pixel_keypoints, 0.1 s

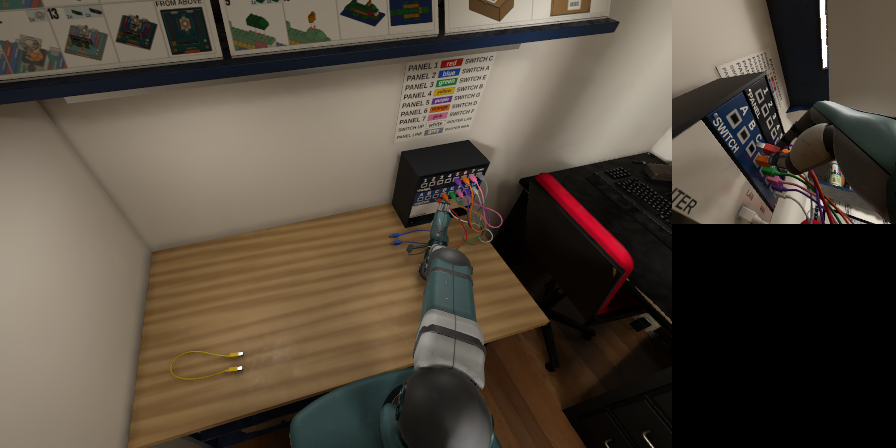R 371 -68 1095, 35 -68 65, 0 -69 -72, 1, tips 16 35 125, 16 58 126, 6 44 65. Base. Head -15 49. Camera 1737, 0 -66 -75

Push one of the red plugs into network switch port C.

R599503504604470500605466507t501507498i501493497m500500500 B500500500
